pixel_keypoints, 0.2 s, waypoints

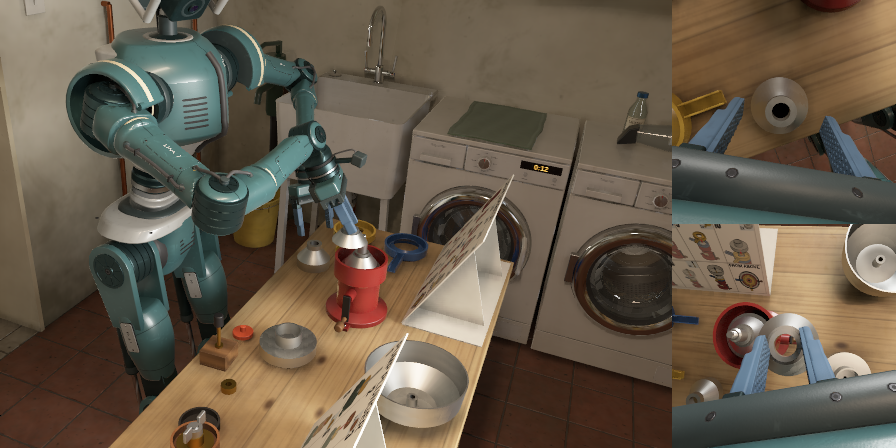R 32 -1 1403, 43 82 38, -8 45 -89, 32. L -54 9 1724, 11 97 23, -81 22 -55, 80. Base. Camera 914, 7 -89 -46

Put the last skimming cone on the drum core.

R500417529524477529524491534 L473436500463510500494497500 B500500500
